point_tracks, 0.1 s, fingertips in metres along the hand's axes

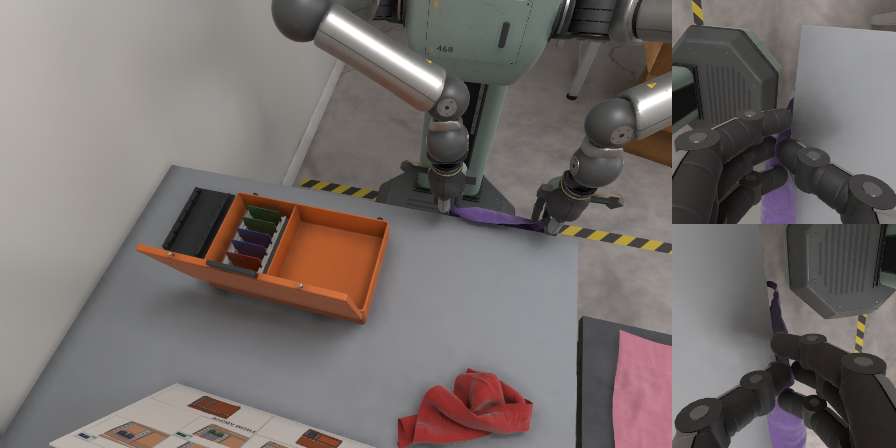R 249 -51 1025, 21 42 88, 27 -89 36, 0, tips 0 -4 143, 23 1 144, 0 12 148, -23 1 144. L 450 -9 975, 8 39 92, -27 90 -35, 0, tips 0 4 142, 23 -4 144, 0 -11 147, -23 -3 144. Base. Camera 896, -9 -55 -83
0: (446.1, 172.6, 0.919)
1: (445.3, 204.3, 1.021)
2: (446.9, 196.5, 1.028)
3 thumb: (0.000, -0.004, 0.143)
4 index: (0.023, 0.001, 0.144)
5 middle: (0.000, 0.012, 0.148)
6 ring: (-0.023, 0.001, 0.144)
10: (568.3, 193.9, 0.865)
11: (545.7, 223.1, 0.972)
12: (546.6, 214.8, 0.979)
13 thumb: (0.000, 0.004, 0.142)
14 index: (0.023, -0.004, 0.144)
15 middle: (0.000, -0.011, 0.147)
16 ring: (-0.023, -0.003, 0.144)
base: (0.000, 0.000, 0.000)

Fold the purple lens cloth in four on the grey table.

0: (444.5, 180.1, 0.915)
1: (443.5, 211.6, 1.017)
2: (445.2, 203.7, 1.024)
3 thumb: (0.000, 0.003, 0.140)
5 middle: (0.000, 0.001, 0.143)
6 ring: (-0.023, 0.002, 0.143)
10: (567.7, 201.9, 0.860)
11: (544.8, 230.8, 0.967)
12: (545.7, 222.4, 0.974)
13 thumb: (0.000, 0.000, 0.139)
15 middle: (0.000, -0.002, 0.144)
16 ring: (-0.023, -0.004, 0.144)
